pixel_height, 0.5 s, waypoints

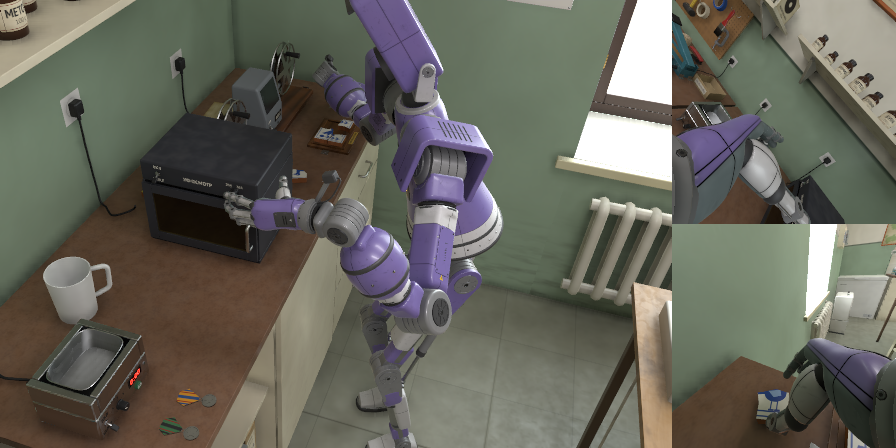R 125 1140 2101, 5 81 58, 100 0 -9, 38, tips 15 11 124, 15 83 125, 6 44 74, -10 40 66. L -124 784 1058, -41 17 90, 90 -11 43, 96, tips 15 12 123, 21 -106 124, 4 -106 125, -13 -107 122. Base. Camera 1205, 3 63 77, 100 -4 0

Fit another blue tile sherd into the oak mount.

R356102048499501500505t500496500i500504500m500500500r500500500 L255189421 B500500500
